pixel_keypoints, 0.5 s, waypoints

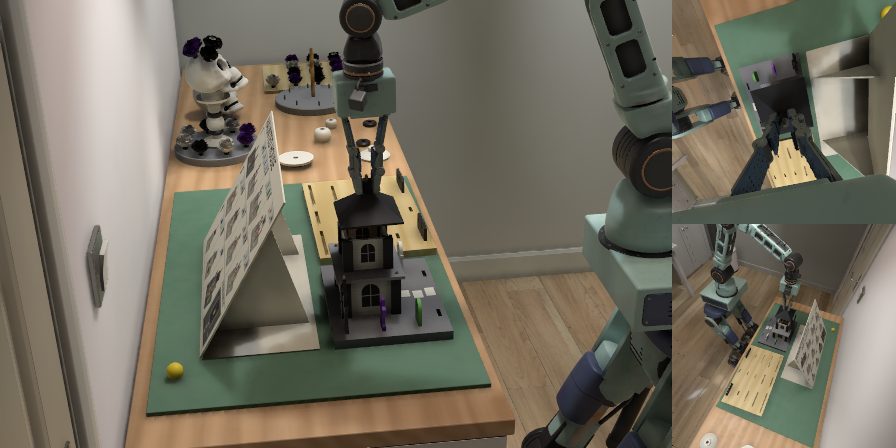R 51 -73 1660, 4 90 44, -99 9 -10, 16. Base. Camera 918, -4 -90 -43

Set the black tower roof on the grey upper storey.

R524334514532433514520435515
